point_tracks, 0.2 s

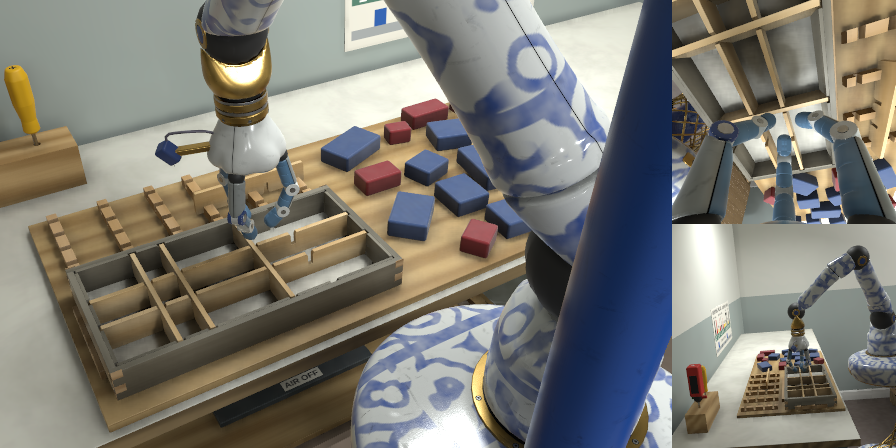R -101 -6 891, 3 79 61, 26 -60 76, 24, tips 0 -19 147, 19 12 147, -16 9 146. Base. Camera 1427, 0 -80 -60
0: (244.5, 135.4, 0.818)
1: (248.2, 228.9, 0.874)
2: (260.3, 208.0, 0.908)
3: (0.000, -0.019, 0.147)
4: (0.019, 0.012, 0.147)
5: (-0.016, 0.009, 0.146)
base: (0.000, 0.000, 0.000)

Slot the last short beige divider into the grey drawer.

0: (243.0, 120.0, 0.841)
1: (242.4, 210.4, 0.900)
2: (261.3, 193.8, 0.928)
4: (0.016, 0.009, 0.147)
5: (-0.016, 0.010, 0.146)
